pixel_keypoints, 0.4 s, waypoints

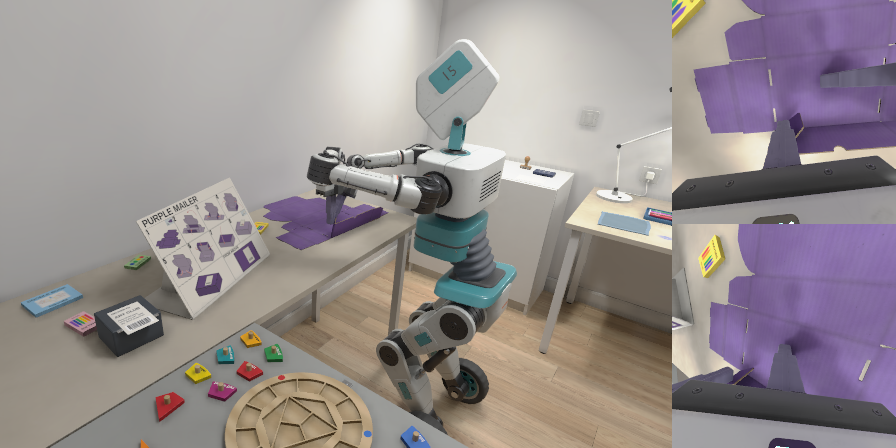R -15 -19 1828, -37 93 -2, 52 23 82, 0. L -22 -13 1702, -4 92 40, 64 -28 72, 0. Base. Camera 734, 4 -91 -40

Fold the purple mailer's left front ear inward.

R506456501495496502498497502 L505456508505498508502501508 B500500500
